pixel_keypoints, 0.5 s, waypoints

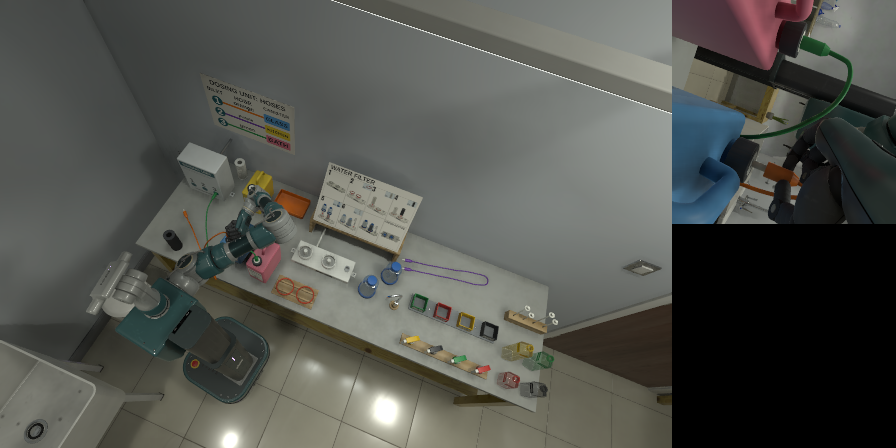R -466 53 1515, -91 40 12, 32 85 -42, 2, tips 18 36 105, 18 60 107, 7 45 63, -10 43 56, -22 42 51. Base. Camera 1631, 9 -46 -88

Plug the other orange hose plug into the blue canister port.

R414500501389516499390519503t502521486i505480486m500500500r500500500l500500500 B500500500
